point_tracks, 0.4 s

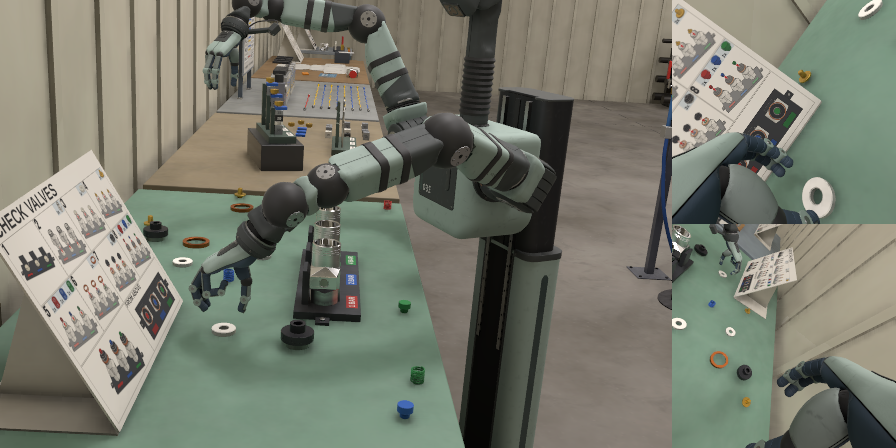R -257 -322 1797, -6 95 30, -52 22 -82, 60, tips 13 3 105, 20 76 106, 5 75 106, -8 34 55. L -180 128 1262, -5 95 29, 99 8 -9, 46, tips 13 -10 104, 20 -69 106, 5 -69 105, -8 -34 55. Base. Camera 547, 5 -96 -29
0: (223.2, 27.7, 1.761)
1: (233.4, 80.5, 1.830)
2: (210.8, 83.2, 1.764)
3: (0.013, 0.003, 0.105)
4: (0.020, 0.076, 0.106)
5: (0.005, 0.075, 0.106)
6: (-0.008, 0.034, 0.055)
10: (223.0, 231.9, 1.226)
11: (242.9, 305.0, 1.259)
12: (202.4, 301.5, 1.264)
13: (0.013, -0.010, 0.104)
14: (0.020, -0.069, 0.106)
15: (0.005, -0.069, 0.105)
16: (-0.008, -0.034, 0.055)
base: (0.000, 0.000, 0.000)

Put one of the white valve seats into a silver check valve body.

0: (223.2, 27.7, 1.762)
1: (233.5, 80.5, 1.830)
2: (210.9, 83.2, 1.764)
3: (0.013, 0.002, 0.105)
4: (0.020, 0.075, 0.106)
5: (0.005, 0.076, 0.106)
6: (-0.008, 0.033, 0.054)
10: (223.7, 233.9, 1.228)
11: (242.8, 307.0, 1.261)
12: (202.4, 303.0, 1.267)
